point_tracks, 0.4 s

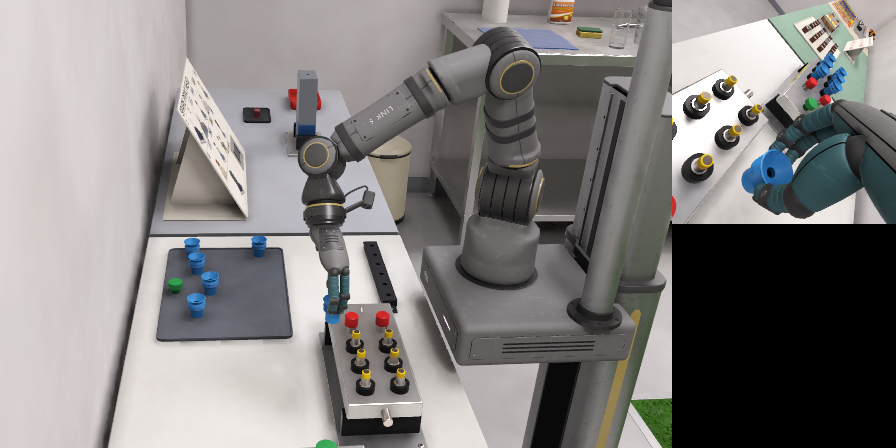R -3 117 1200, -6 89 45, 16 46 -88, 26, tips 13 20 104, 20 58 105, 5 59 105. Base. Camera 812, 5 -89 -45
0: (337.7, 229.8, 1.146)
1: (330.7, 291.1, 1.221)
2: (335.4, 307.4, 1.180)
3: (0.013, 0.020, 0.104)
4: (0.020, 0.058, 0.105)
5: (0.005, 0.059, 0.105)
base: (0.000, 0.000, 0.000)

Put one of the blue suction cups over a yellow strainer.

0: (372.3, 268.4, 1.075)
1: (362.3, 334.6, 1.142)
2: (370.0, 346.9, 1.115)
3: (0.014, 0.032, 0.101)
4: (0.019, 0.052, 0.104)
5: (0.005, 0.052, 0.103)
